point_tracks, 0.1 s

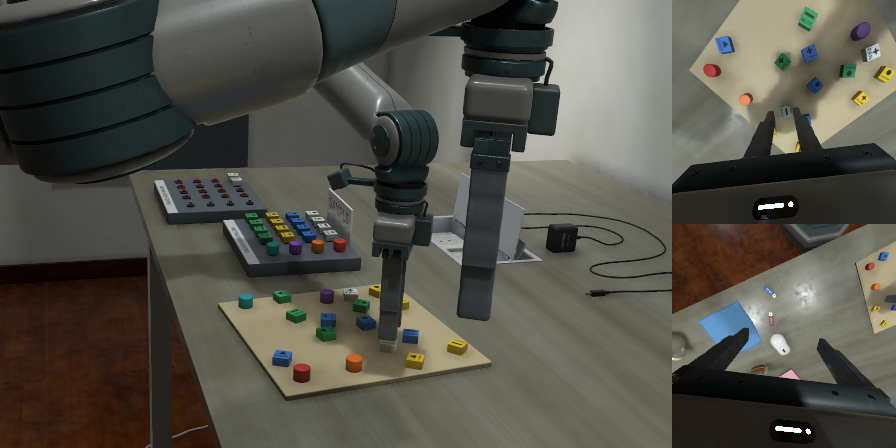R 120 40 717, -5 95 31, 21 -29 93, 128. L 74 137 1174, -5 95 31, 20 -29 94, 34. Base. Camera 534, 5 -95 -31
0: (494.8, 129.2, 0.680)
1: (473.2, 304.3, 0.648)
2: (483.6, 242.7, 0.786)
10: (395.5, 240.3, 1.137)
11: (391.9, 315.3, 1.199)
12: (386.4, 331.3, 1.148)
base: (0.000, 0.000, 0.000)

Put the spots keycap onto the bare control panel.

0: (494.9, 129.2, 0.680)
1: (473.2, 304.3, 0.648)
2: (483.6, 242.7, 0.786)
10: (395.3, 240.4, 1.139)
11: (391.8, 315.3, 1.202)
12: (386.3, 331.3, 1.151)
